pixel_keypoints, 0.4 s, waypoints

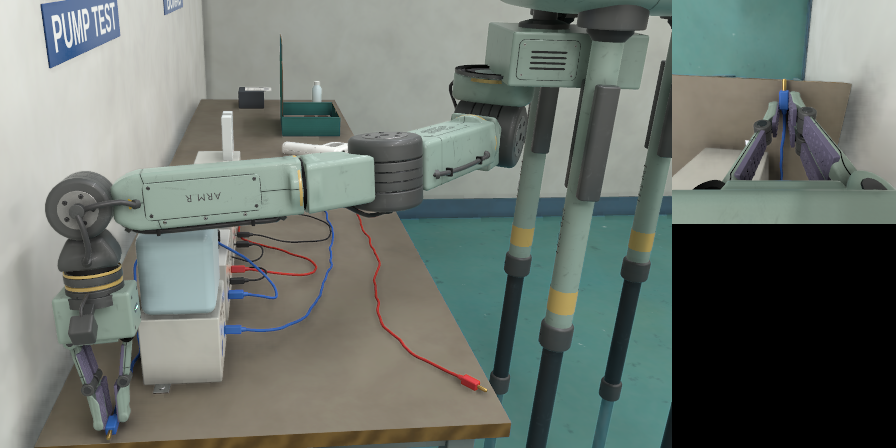R -266 217 767, 5 97 22, -99 8 -12, 11. Base. Camera 512, 2 -93 -36

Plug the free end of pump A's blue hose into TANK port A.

R244526484262674482245674484 B500500500
